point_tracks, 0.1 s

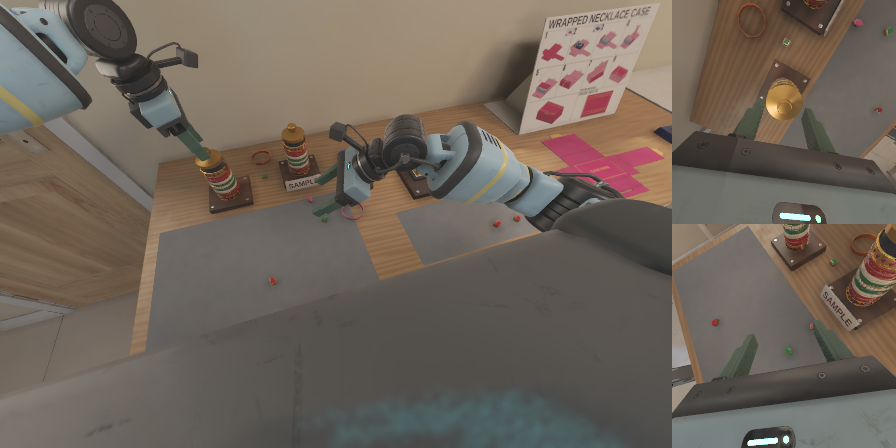R -34 -64 501, -71 33 62, 5 -85 52, 78. L -293 -167 478, 13 44 89, 52 73 -44, 53. Base. Camera 1329, 0 -52 -85
0: (361.7, 168.2, 0.427)
1: (317.7, 212.4, 0.476)
2: (321.5, 177.8, 0.527)
10: (148.8, 90.1, 0.371)
11: (202.1, 154.9, 0.461)
12: (193.4, 135.2, 0.494)
base: (0.000, 0.000, 0.000)

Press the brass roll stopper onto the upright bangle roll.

0: (361.6, 168.3, 0.427)
1: (317.5, 212.6, 0.475)
2: (321.3, 177.9, 0.526)
10: (117.1, 90.8, 0.352)
11: (185.3, 155.2, 0.442)
12: (177.3, 134.3, 0.476)
